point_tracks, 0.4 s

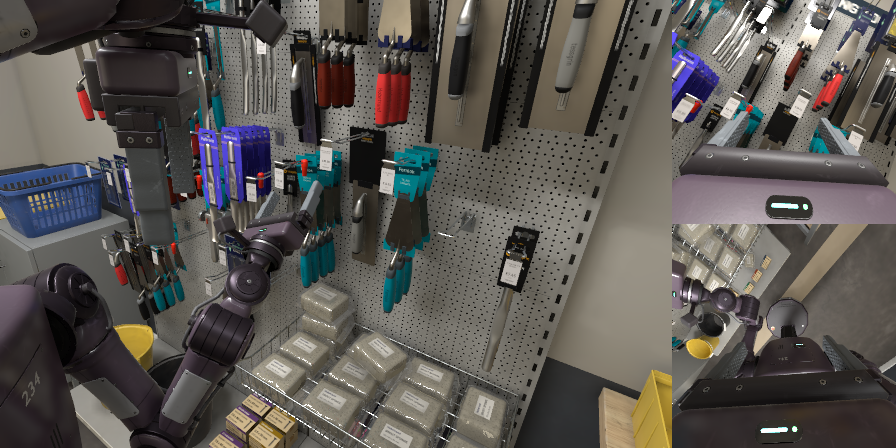R -145 -21 327, -5 92 39, 21 40 -89, 110. L -79 -56 698, 30 -77 57, 80 -13 -59, 101. Camera 657, 5 -92 -40
0: (152.8, 50.9, 0.280)
1: (183.0, 178.7, 0.385)
2: (155.6, 230.1, 0.269)
10: (267.6, 244.1, 0.630)
11: (317.6, 187.5, 0.663)
12: (270.8, 198.6, 0.734)

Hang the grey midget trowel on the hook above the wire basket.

0: (152.1, 50.7, 0.280)
1: (182.7, 178.7, 0.385)
2: (155.1, 230.2, 0.269)
10: (273.7, 260.8, 0.628)
11: (338.5, 221.3, 0.664)
12: (289.6, 215.6, 0.736)
